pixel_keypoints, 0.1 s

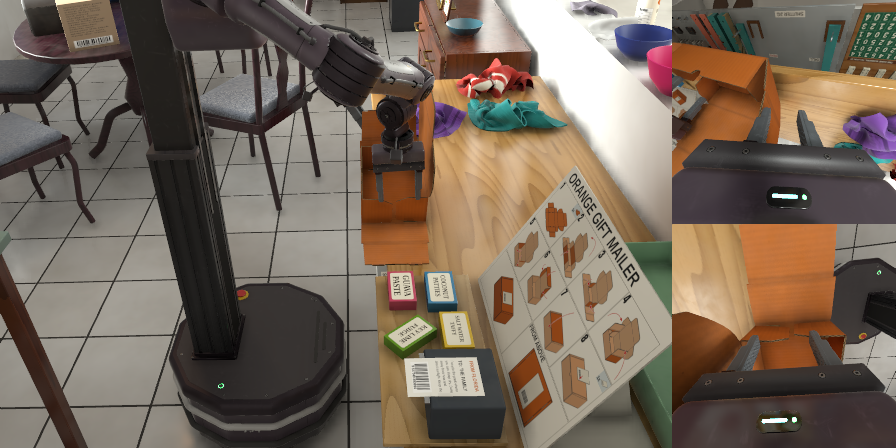R 143 -67 1382, 9 82 57, -100 6 7, 72. L 76 -267 1613, 57 81 13, 23 -31 92, 37. Base. Camera 1560, -4 -82 -57

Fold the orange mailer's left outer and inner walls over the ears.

R559389504582458504539460504 L508291482532350492526355471 B500500500
